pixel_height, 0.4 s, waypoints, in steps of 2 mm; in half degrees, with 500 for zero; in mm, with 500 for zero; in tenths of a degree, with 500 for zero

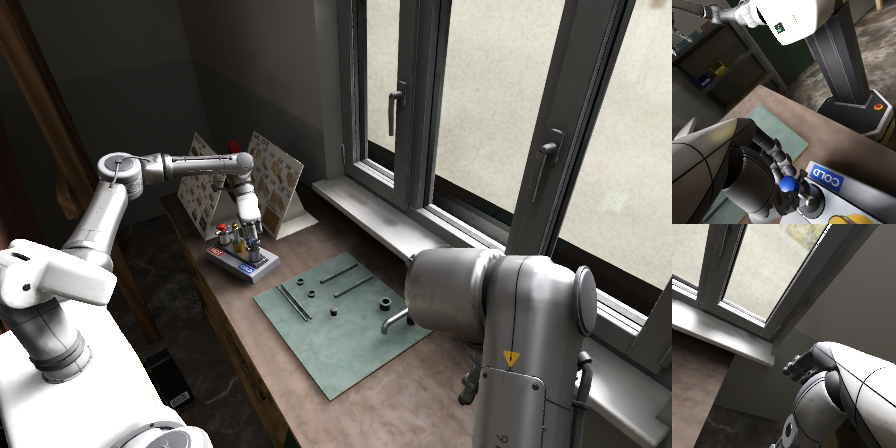R 194 466 308, 0 100 1, 96 0 27, 104, tips 9 -10 133, 25 112 135, 7 113 135, -11 113 131. L -319 776 1043, 1 100 0, -35 0 94, 17, tips 15 -31 134, 26 -63 136, 6 -66 135, -11 -47 60. Base. Camera 1690, -3 57 82, 100 5 0

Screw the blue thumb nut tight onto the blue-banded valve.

R505376612500500500500 L250239457501594501485t501489497i499506498m500503499r500500500 B500500500
